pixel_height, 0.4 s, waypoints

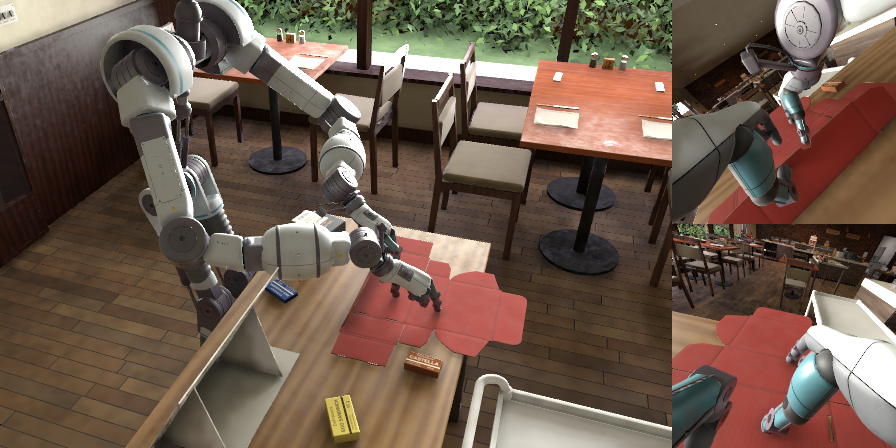R 208 1091 1292, 16 94 31, 88 0 -47, 69, tips 25 -3 153, 21 119 155, 9 55 82. L 122 1044 1405, 21 96 -19, -77 28 57, 25, tips 24 -27 132, 25 -91 135, 9 -54 93. Base. Camera 1111, -1 54 84, 100 1 0

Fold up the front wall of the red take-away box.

R414304000498501497486t497510501i500489501m500501497 L390271041501509511501t500500501i499500500m500500500 B500500500
